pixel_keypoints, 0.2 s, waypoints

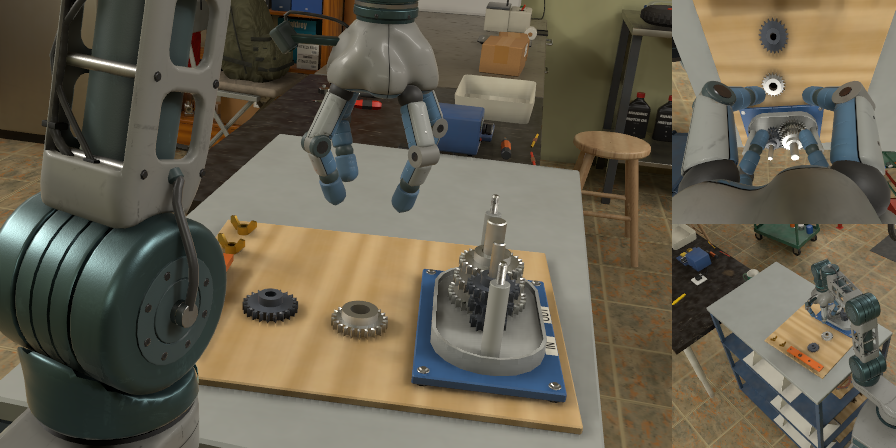R 39 -44 813, -4 92 39, 83 -18 52, 72, tips 0 -45 158, 45 0 158, 0 45 157, -45 0 157. Base. Camera 436, 5 -92 -39

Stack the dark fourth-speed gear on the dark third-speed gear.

R488279508444466506519444508t500500500i500500500m500500500r500500500 B500500500
